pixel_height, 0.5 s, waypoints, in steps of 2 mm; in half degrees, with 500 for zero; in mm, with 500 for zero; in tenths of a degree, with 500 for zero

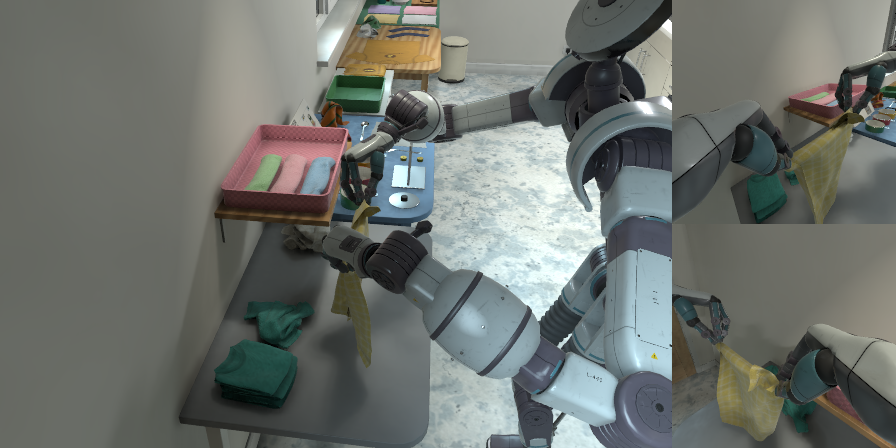R 54 727 1200, -6 88 -48, -95 -19 -24, 0, tips 21 44 154, 30 63 155, 5 62 155. L 19 739 959, 2 85 53, 82 29 -50, 0, tips 21 -51 154, 30 -63 155, 5 -62 154. Base. Camera 1892, -1 56 83, 100 1 0

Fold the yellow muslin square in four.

R360197583t501513496i500492497m501496498 Lt501487496i499510497m500502499 B500500500
